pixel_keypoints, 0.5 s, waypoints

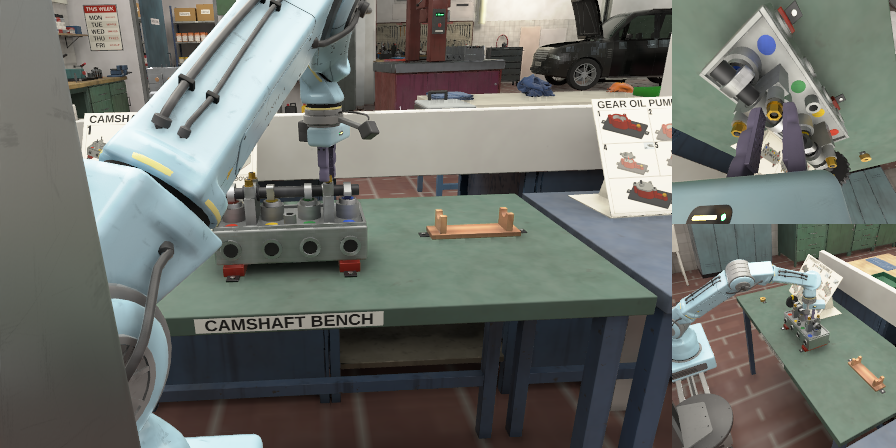R -19 -90 884, 3 94 34, -37 33 -87, 20. Base. Camera 395, -2 -94 -34

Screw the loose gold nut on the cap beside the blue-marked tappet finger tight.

R492322501488421499500427503 B500500500
